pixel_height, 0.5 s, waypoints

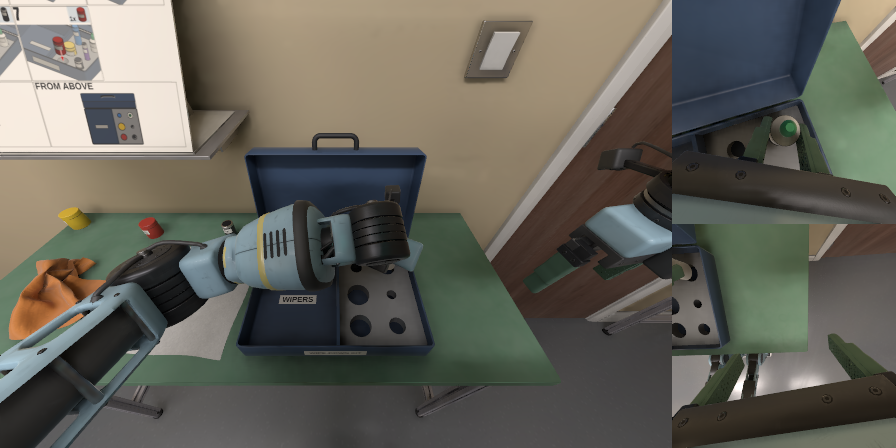R 330 268 174, -3 100 8, 98 1 18, 110. L 117 376 304, 30 80 51, 86 0 -51, 32. Base. Head 0 44. Camera 461, 0 69 72, 100 0 0

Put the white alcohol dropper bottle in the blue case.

R572275192500501500500 L389252080500499500494 B500500500
